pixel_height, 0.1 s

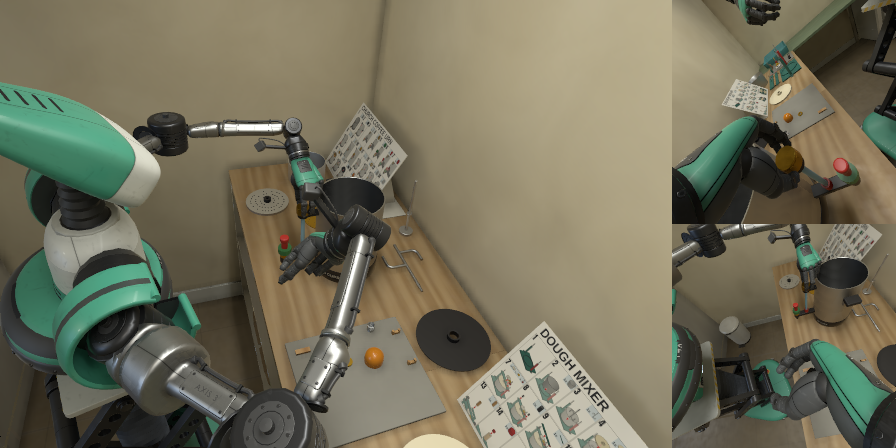R -56 622 597, -67 71 -22, 10 38 92, 29, tips 15 25 124, 24 69 125, 6 69 125, -10 40 66, -21 39 60. L -45 780 1006, 7 99 -16, -40 17 90, 35, tips 17 -21 124, 24 -72 126, 5 -70 125, -10 -43 56, -22 -42 51. Base. Camera 1034, 4 64 77, 100 -6 0

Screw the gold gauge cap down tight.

R286272412500500500501t500499500i500500500m500500500r500500500 L302204264500500500510t499506500i500494500m501492500r500502504l500501503 B500500500
